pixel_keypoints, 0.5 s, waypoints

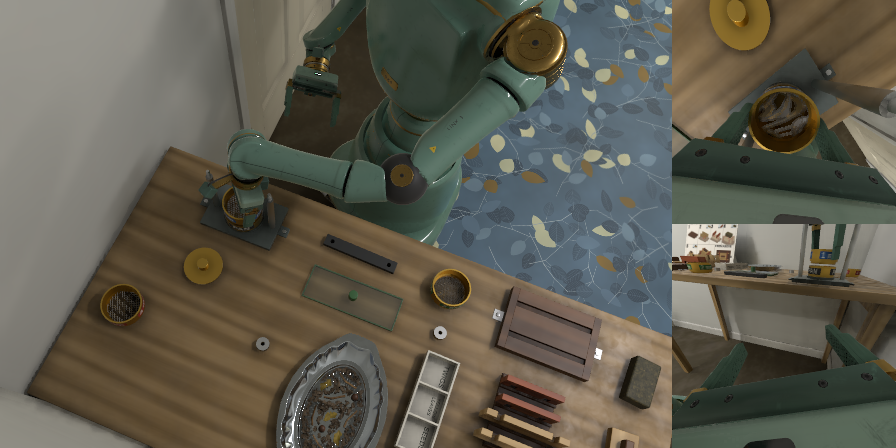R -64 -273 1541, -10 96 -27, -95 -17 -27, 110. L -202 -43 1319, -19 42 89, -31 -88 35, 82. Base. Camera 2083, 6 -39 -92

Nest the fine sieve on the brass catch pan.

R479275500498346500449329500 L410432509401444506412500509 B500500500
